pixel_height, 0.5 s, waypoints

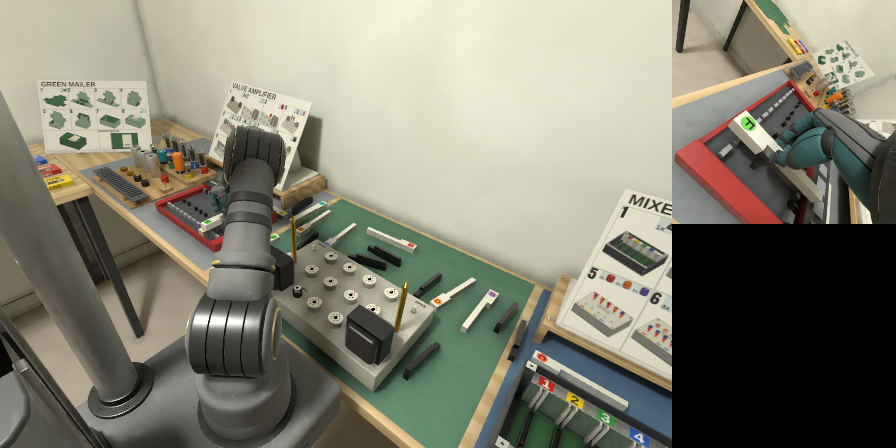R -302 533 827, -1 100 0, -81 -1 58, 7, tips 13 32 106, 18 52 107, 3 51 107. Base. Camera 610, 3 56 83, 100 -5 0

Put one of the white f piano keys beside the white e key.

R224219054500501503493t500518493i500491497m500492497 B500500500
